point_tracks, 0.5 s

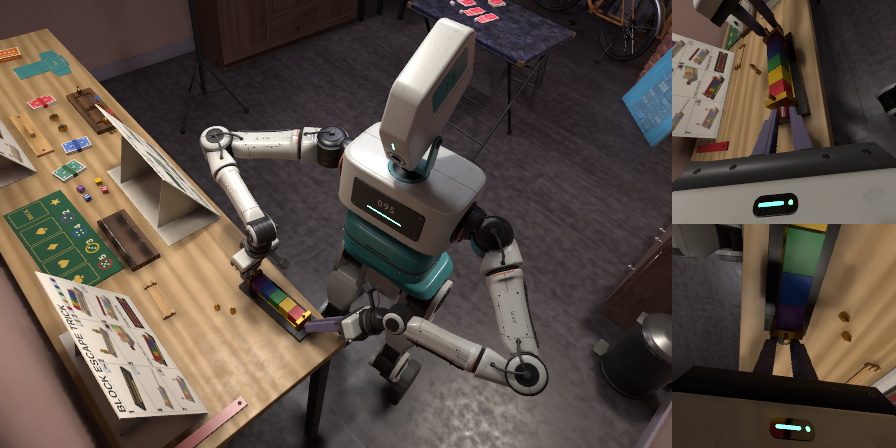R -254 143 1366, -28 48 83, -66 54 -53, 23. L -62 276 1269, -82 18 55, 53 -14 84, 20. Base. Camera 1192, 8 -65 -76
0: (253.3, 254.8, 1.266)
1: (253.4, 267.7, 1.378)
2: (242.3, 276.5, 1.355)
10: (349.0, 321.8, 1.203)
11: (316.3, 322.4, 1.286)
12: (307.8, 327.2, 1.252)
base: (0.000, 0.000, 0.000)

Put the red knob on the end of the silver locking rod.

0: (253.4, 254.7, 1.266)
1: (250.6, 270.0, 1.371)
2: (245.5, 274.1, 1.361)
10: (349.6, 322.7, 1.202)
11: (318.6, 322.6, 1.291)
12: (306.9, 329.3, 1.245)
